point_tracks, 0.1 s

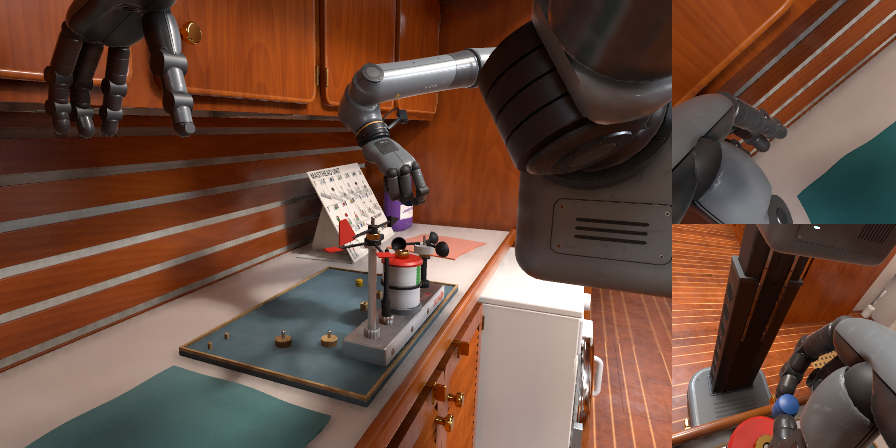R 138 -35 905, 23 93 29, 33 21 -92, 4, tips 16 31 107, 25 58 109, 6 45 63, -13 42 57. L -182 -93 436, 0 98 20, 87 10 -49, 96, tips 17 13 122, 29 -106 123, 6 -107 125, -18 -107 121. Base. Camera 390, -1 -98 -20
0: (395.8, 142.7, 0.870)
1: (405.0, 203.5, 0.917)
2: (411.0, 205.7, 0.894)
3: (0.016, 0.031, 0.107)
4: (0.025, 0.058, 0.109)
5: (0.006, 0.045, 0.063)
6: (-0.013, 0.042, 0.057)
10: (123.8, -21.4, 0.412)
11: (180.6, 120.4, 0.408)
12: (96.4, 121.3, 0.465)
13: (0.017, 0.013, 0.122)
14: (0.029, -0.106, 0.123)
15: (0.006, -0.107, 0.125)
16: (-0.018, -0.107, 0.121)
base: (0.000, 0.000, 0.000)

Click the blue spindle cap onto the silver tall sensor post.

0: (379.5, 134.3, 0.823)
1: (393.3, 199.7, 0.861)
2: (395.8, 201.5, 0.841)
3: (0.018, 0.040, 0.104)
4: (0.024, 0.050, 0.104)
6: (-0.013, 0.041, 0.057)
10: (123.5, -21.5, 0.412)
11: (180.3, 120.3, 0.408)
12: (96.1, 121.2, 0.465)
